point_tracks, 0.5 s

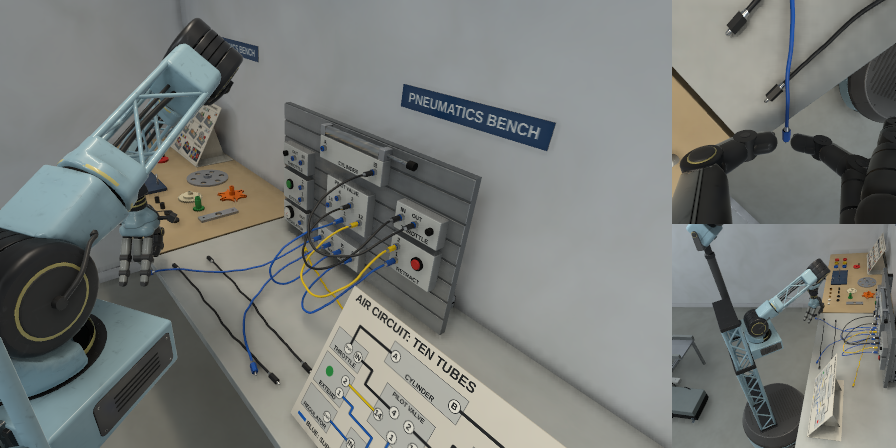R -541 102 1245, 4 85 52, -4 53 -85, 15, tips 0 -20 158, 30 125 157, 0 18 160, -30 122 159. Base. Camera 769, 5 -87 -49
0: (141.1, 222.8, 1.182)
1: (154.9, 253.7, 1.260)
2: (150.0, 260.8, 1.230)
3: (0.000, -0.020, 0.158)
4: (0.030, 0.125, 0.157)
5: (0.000, 0.018, 0.160)
6: (-0.030, 0.122, 0.159)
base: (0.000, 0.000, 0.000)

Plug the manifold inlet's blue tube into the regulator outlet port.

0: (141.5, 239.0, 1.192)
1: (159.0, 266.5, 1.276)
2: (154.5, 274.5, 1.247)
4: (0.030, 0.124, 0.157)
5: (0.000, 0.019, 0.160)
6: (-0.030, 0.125, 0.156)
